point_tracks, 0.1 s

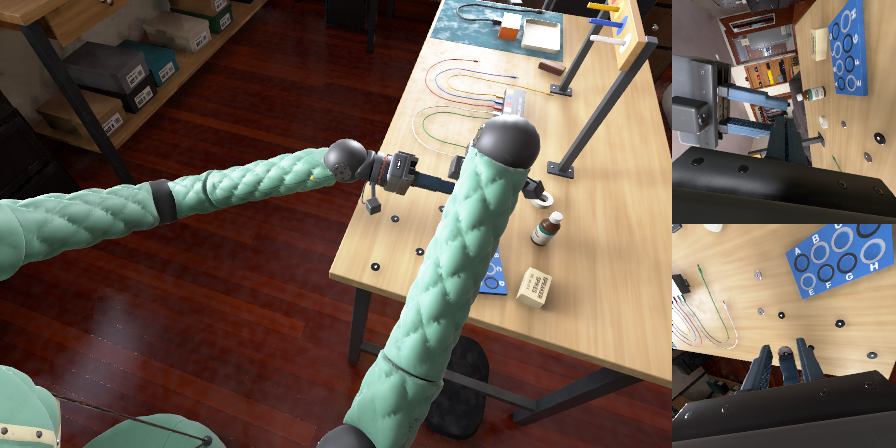R 244 -68 742, 2 20 98, -28 94 -19, 34. L 221 -73 755, 96 26 -8, 3 19 98, 2. Camera 714, 1 -59 -81
0: (481.6, 167.0, 0.624)
1: (462.6, 175.4, 0.747)
2: (456.6, 200.9, 0.737)
10: (387.5, 171.2, 0.764)
11: (444.7, 188.0, 0.766)
12: (447.6, 185.0, 0.745)

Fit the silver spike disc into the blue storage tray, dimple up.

0: (496.2, 168.1, 0.605)
1: (474.2, 176.4, 0.727)
2: (468.1, 202.7, 0.717)
10: (387.5, 171.2, 0.764)
11: (444.8, 187.9, 0.765)
12: (447.5, 185.1, 0.745)
